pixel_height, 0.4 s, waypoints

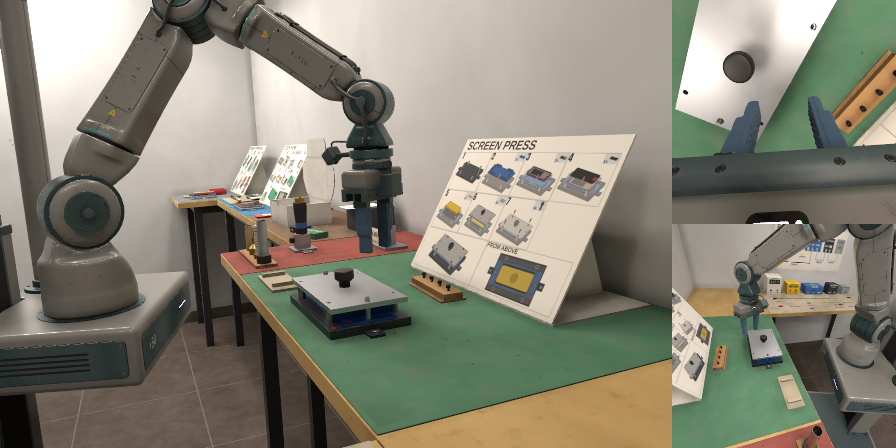R 55 171 870, 0 100 -1, 60 0 80, 46. Base. Camera 283, -1 16 99, 100 6 0

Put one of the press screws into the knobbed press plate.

R406238112500442500500 B500500500
